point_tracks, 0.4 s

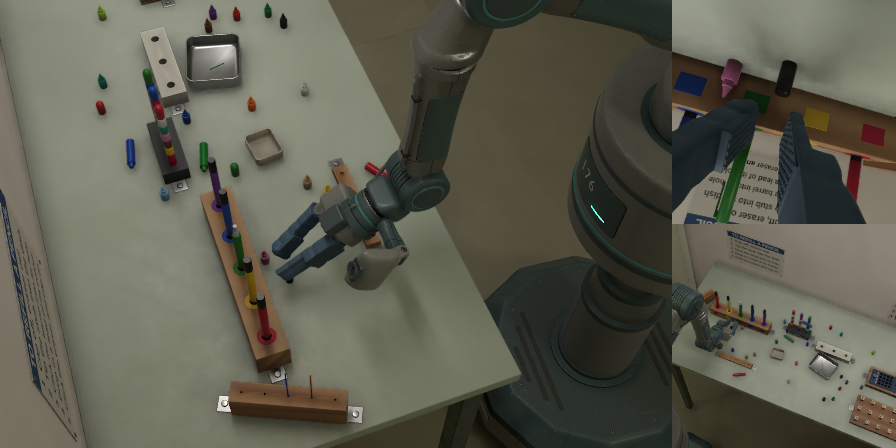R -75 68 1351, -78 54 32, 34 78 -52, 22. Base. Camera 1217, -1 -55 -83
0: (347.1, 224.9, 1.313)
1: (281.4, 256.7, 1.362)
2: (289.9, 279.0, 1.340)
base: (0.000, 0.000, 0.000)

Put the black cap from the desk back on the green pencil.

0: (347.2, 226.9, 1.318)
1: (281.8, 258.5, 1.367)
2: (290.2, 280.7, 1.345)
